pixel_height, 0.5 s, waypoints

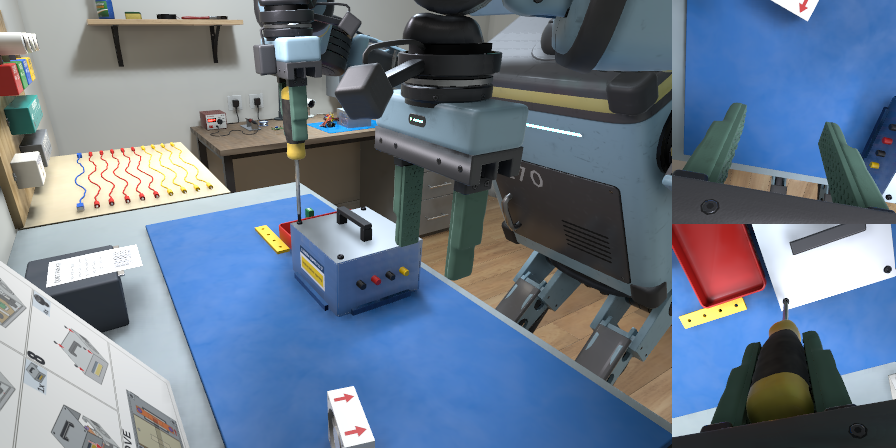R -60 122 616, 2 100 2, 41 1 -91, 29. L 78 163 322, 0 100 1, -48 -1 88, 55. Base. Camera 365, 0 40 92, 100 1 0

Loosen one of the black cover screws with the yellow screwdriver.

R294124248500515500471 L430245202 B500500500
